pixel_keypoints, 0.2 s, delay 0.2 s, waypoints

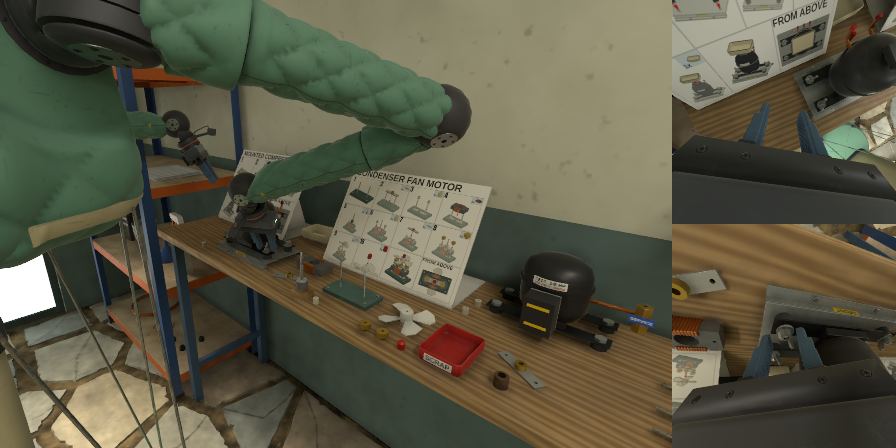R -203 62 1097, 12 71 69, -96 -9 26, 34. L -422 -156 1292, 48 81 34, 16 30 -94, 39. Base. Camera 459, 0 -95 -31

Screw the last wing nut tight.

R418487495439530499422528499 L356385500376433500379429500 B500501500
